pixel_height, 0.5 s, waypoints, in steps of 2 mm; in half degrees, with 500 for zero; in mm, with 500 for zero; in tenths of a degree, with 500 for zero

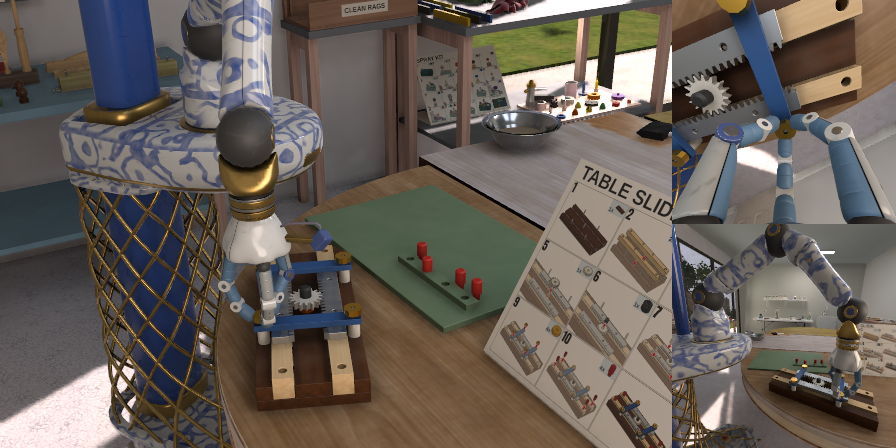R -126 580 964, 0 100 -1, -69 0 -73, 17, tips 0 -14 146, 15 8 146, -16 11 146. Base. Camera 1426, -2 42 91, 100 4 0

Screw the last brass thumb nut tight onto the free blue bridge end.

R262311422501627501485t500515493i478494488m516486490 B500500500
